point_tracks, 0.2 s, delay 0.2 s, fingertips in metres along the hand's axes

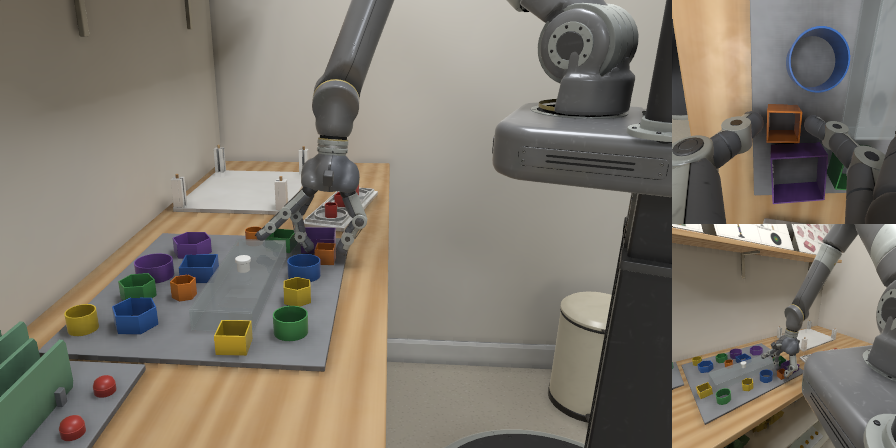R -21 36 1118, -8 98 18, -99 -9 8, 44, tips 0 -35 176, 30 123 159, 0 33 178, -30 123 159. Camera 472, -1 -94 -35
0: (329.0, 181.1, 1.096)
1: (340.7, 242.7, 1.115)
2: (308.5, 239.7, 1.120)
3 thumb: (0.000, -0.035, 0.176)
4 index: (0.030, 0.123, 0.159)
5 middle: (0.000, 0.033, 0.178)
6 ring: (-0.030, 0.123, 0.159)

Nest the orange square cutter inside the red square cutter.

0: (329.1, 183.7, 1.097)
1: (340.7, 245.1, 1.117)
2: (308.5, 242.0, 1.122)
4 index: (0.030, 0.125, 0.157)
6 ring: (-0.030, 0.125, 0.157)
